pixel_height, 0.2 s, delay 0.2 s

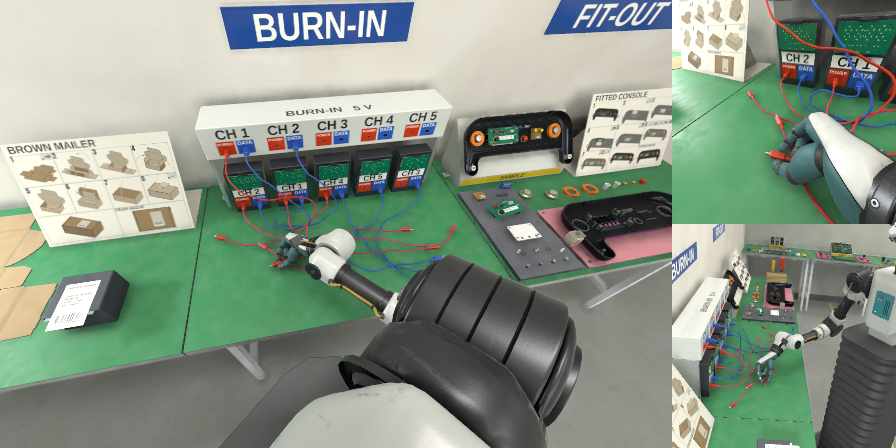R -154 672 426, -60 77 -24, -37 0 93, 6, tips 15 32 125, 15 63 125, 6 44 74, -10 40 66, -22 39 59. Base. Head -49 49. Camera 688, 1 76 65, 100 -2 0

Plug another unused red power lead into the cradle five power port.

R279261012500500500494t500508499i501494500m500500500r500500500l500500500 B500500500
